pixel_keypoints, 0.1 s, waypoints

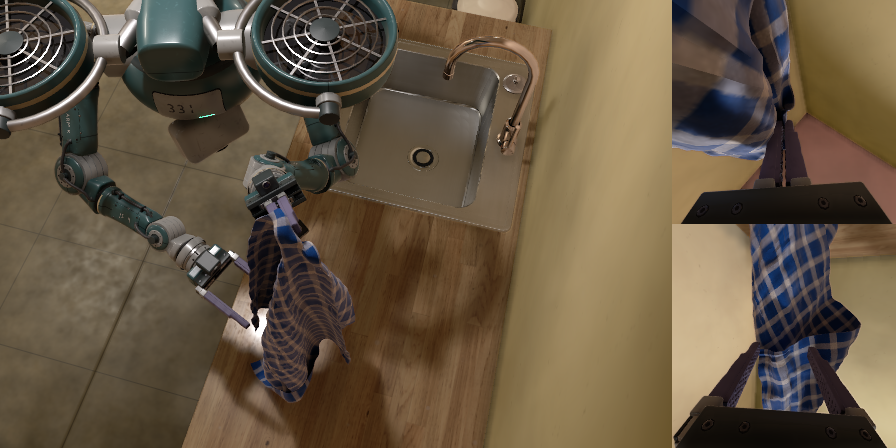R -144 151 1205, 79 58 -19, 61 -72 35, 70. L -62 7 862, 24 37 -90, 87 -49 3, 3. Camera 1458, 0 -44 -90

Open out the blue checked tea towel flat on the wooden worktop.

R373563499406648499437593499 L438459499461499500444513500
